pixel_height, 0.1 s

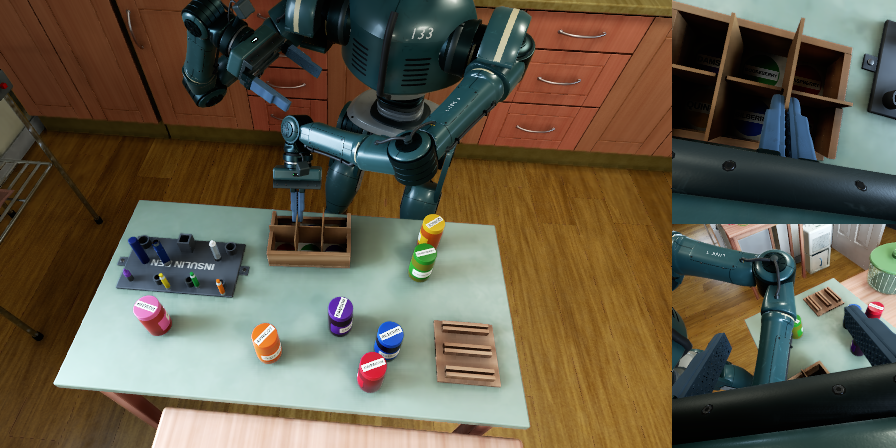R -60 476 675, 82 40 -41, -43 -5 -90, 110. L -83 822 642, -2 81 -58, -100 0 3, 2. Base. Camera 909, 1 80 60, 100 -1 0

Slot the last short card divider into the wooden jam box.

R298085433500500500500 L297220070502500500498 B500500500
